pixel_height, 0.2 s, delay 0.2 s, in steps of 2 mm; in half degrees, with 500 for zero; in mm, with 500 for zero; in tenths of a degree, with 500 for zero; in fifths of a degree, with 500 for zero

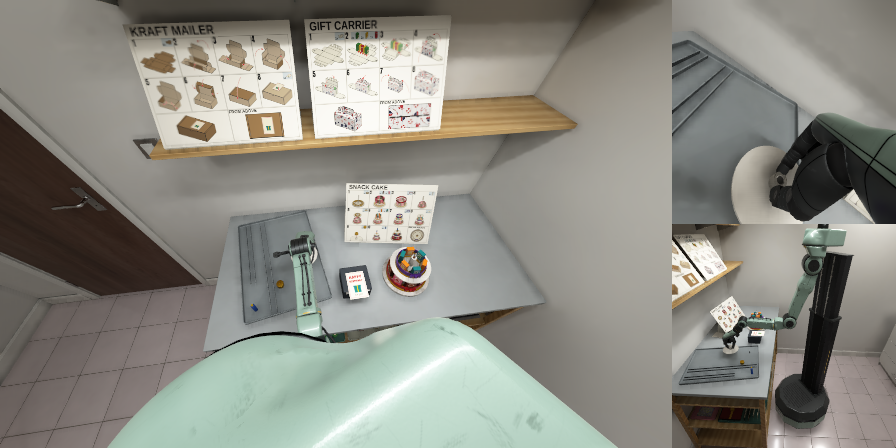R -147 892 536, 0 100 0, -4 0 100, 5, tips 18 38 148, 22 71 150, 8 52 81, -13 49 72. Base. Head -43 52. Camera 1761, 0 79 62, 100 0 0

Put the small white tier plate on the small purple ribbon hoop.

R322249456500501500495t503513496i502485495m500501495r500502495 B500500500
